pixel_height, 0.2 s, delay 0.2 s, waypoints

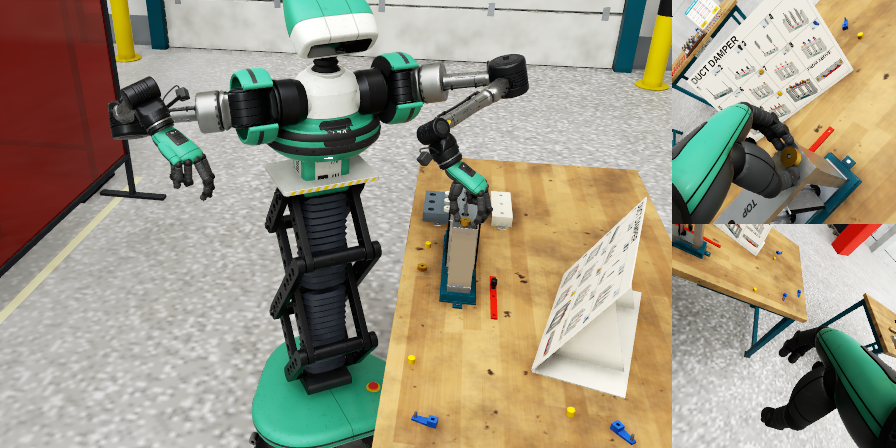R -310 661 1351, -2 100 1, 84 2 -54, 68, tips 15 5 124, 24 88 125, 6 88 125, -9 40 66, -21 39 59. L 310 789 1448, -1 100 -1, -89 0 45, 28, tips 14 -25 124, 24 -68 125, 7 -69 125, -10 -40 66, -22 -39 59. Base. Camera 1012, 0 49 87, 100 0 0

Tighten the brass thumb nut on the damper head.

R190187351500500500499t500500500m500500500r500500500l501500500 L466217225502410497490t501495500i500505500m500505500r500500500l500501500 B500500500
